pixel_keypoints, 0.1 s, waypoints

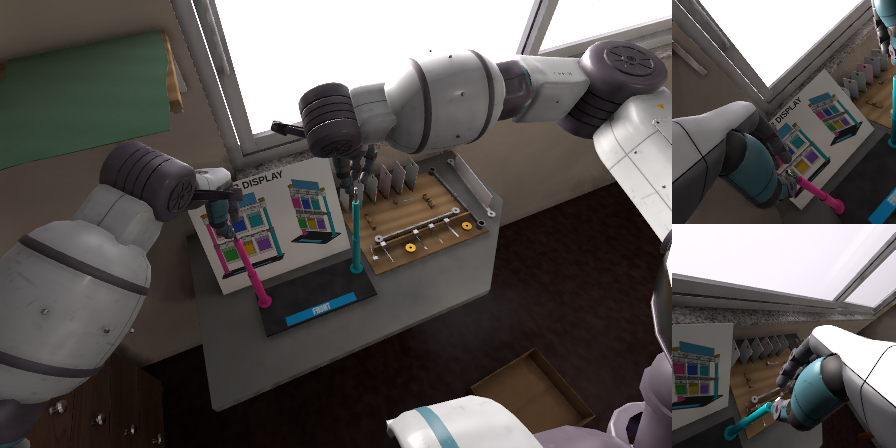R 38 -95 730, 5 64 77, 47 -70 55, 20, tips 21 38 153, 30 78 155, 6 79 155. L -215 -2 673, 4 64 77, 9 76 -64, 20, tips 22 -37 153, 30 -78 155, 6 -78 154. Base. Camera 865, -5 -64 -77

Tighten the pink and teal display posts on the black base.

R516363500511443497521423502t500500500m501500499 L373430500392508500394485500t500500500 B500500500
